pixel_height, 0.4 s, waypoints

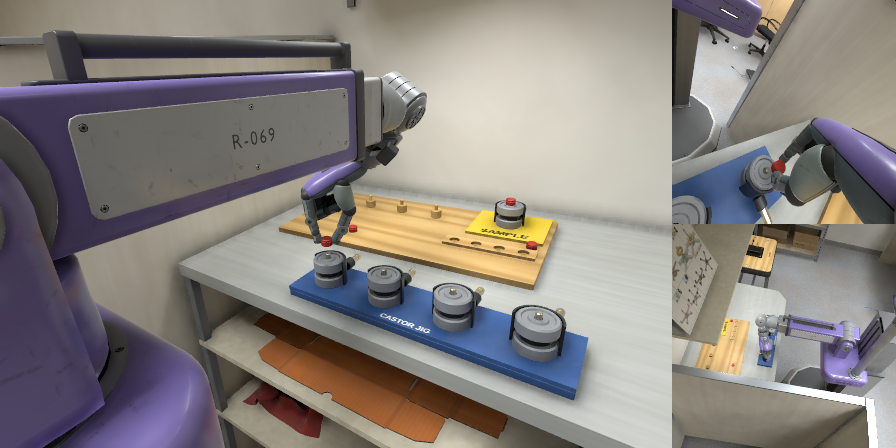R -30 267 589, 0 100 0, -99 0 11, 0, tips 15 37 122, 15 66 122, 7 33 70, -7 29 64, -16 31 56. Base. Camera 365, -3 39 92, 100 7 0

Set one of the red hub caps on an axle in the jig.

R329241091500500500501t501509497i501492498m500500500r500500499l501500500 B500500500
